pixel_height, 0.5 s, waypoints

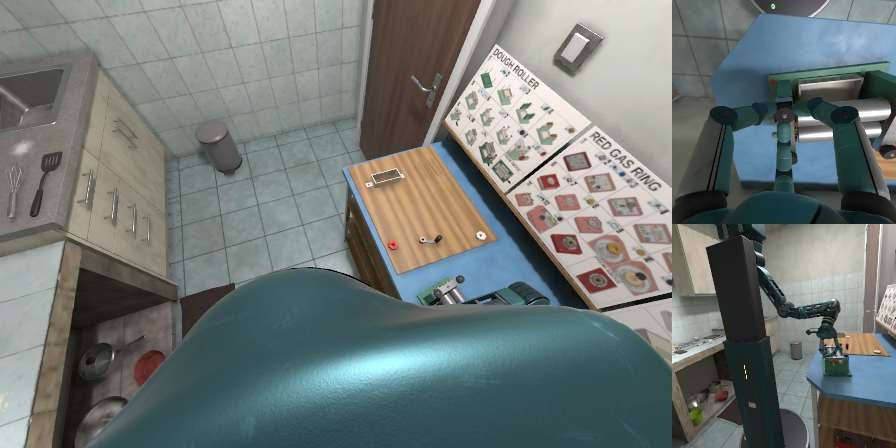R 396 775 34, 0 100 0, 13 0 99, 23, tips 0 -19 151, 18 11 151, -16 9 151. Base. Camera 892, 0 88 47, 100 0 0

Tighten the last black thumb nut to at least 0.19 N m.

R475336139500493500514t500490500i506503501m492504500 B500500500
